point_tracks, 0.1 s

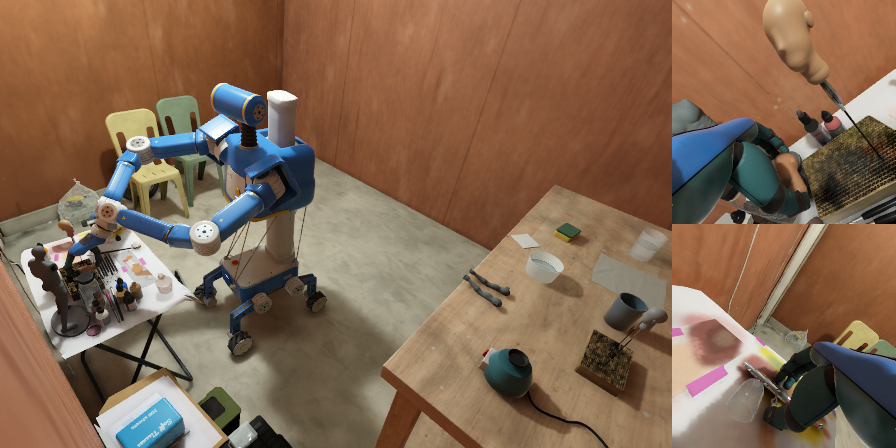R -998 47 1561, -22 82 54, -69 -51 50, 36, tips 15 21 124, 24 73 125, 6 72 125. L -868 153 1280, -20 85 48, 59 -29 75, 60, tips 15 -9 124, 21 -83 126, 4 -85 125. Base. Camera 1085, 11 -80 -59
0: (94.9, 210.3, 1.497)
1: (101.2, 237.6, 1.547)
2: (96.3, 230.5, 1.575)
3: (0.015, 0.021, 0.124)
4: (0.024, 0.073, 0.125)
5: (0.006, 0.072, 0.125)
10: (79.5, 238.3, 1.222)
11: (96.7, 262.9, 1.310)
12: (71.3, 271.7, 1.250)
13: (0.015, -0.009, 0.124)
14: (0.021, -0.083, 0.126)
15: (0.004, -0.085, 0.125)
base: (0.000, 0.000, 0.000)

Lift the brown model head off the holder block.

0: (95.1, 210.7, 1.498)
1: (101.5, 238.0, 1.548)
2: (96.5, 231.0, 1.577)
4: (0.022, 0.071, 0.125)
5: (0.007, 0.074, 0.126)
10: (94.8, 230.2, 1.239)
11: (108.7, 255.7, 1.322)
12: (88.9, 262.5, 1.273)
13: (0.016, -0.026, 0.123)
14: (0.020, -0.072, 0.125)
15: (0.004, -0.078, 0.124)
